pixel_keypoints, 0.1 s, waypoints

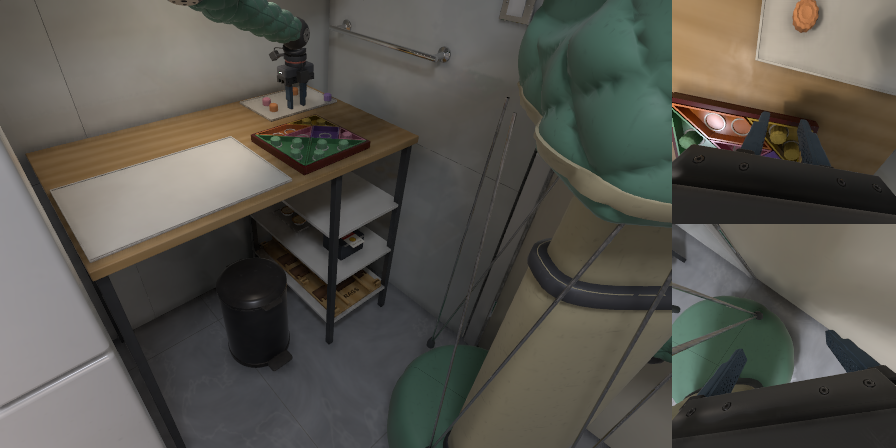R 727 382 1108, -4 48 88, 100 5 2, 110. L -127 -390 1270, -3 79 61, 74 -39 55, 40. Base. Camera 1405, 4 -79 -62

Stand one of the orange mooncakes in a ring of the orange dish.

R784688500732699500777701500 L443252538452306535438311536 B500500500
